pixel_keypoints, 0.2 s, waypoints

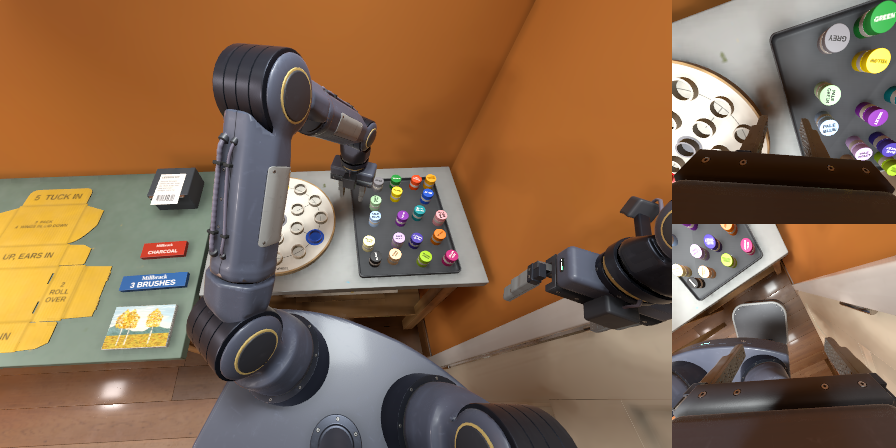R 321 123 413, 0 53 85, 93 32 -20, 110. L 45 -85 805, 0 53 85, 95 26 -16, 44. Base. Head 22 58. Camera 729, 0 -53 -85

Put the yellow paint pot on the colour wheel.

R786578500 L535403512541453510520443512 B500500500 E500500
